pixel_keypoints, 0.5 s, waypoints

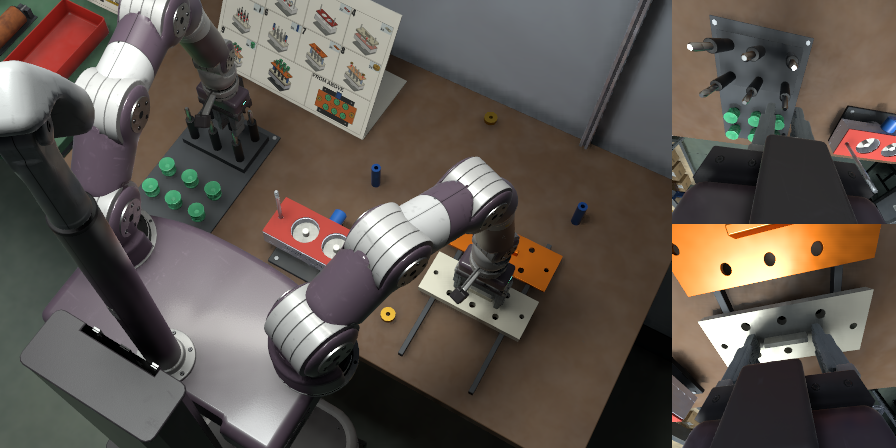R 281 130 1646, 2 46 89, 86 45 -26, 76. L -215 -203 1716, 3 46 89, 86 44 -26, 25. Base. Camera 1573, -3 -46 -89

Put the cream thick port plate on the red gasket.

R649560500625585498657610502 L386298500404358500386344500 B500500500
